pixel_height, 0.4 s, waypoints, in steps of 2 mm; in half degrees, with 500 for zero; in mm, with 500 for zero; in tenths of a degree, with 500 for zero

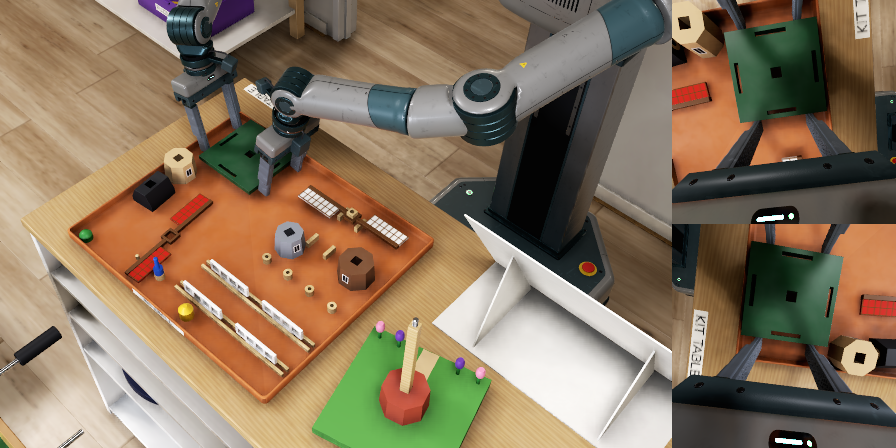R -236 1217 1267, 15 98 -13, -67 0 -74, 80. L -105 1217 1149, -15 98 13, 67 0 74, 80. Base. Camera 2042, 0 77 64, 100 -1 0

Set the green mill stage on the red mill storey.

R221129424499500499500 L278169424501500501500 B500500500
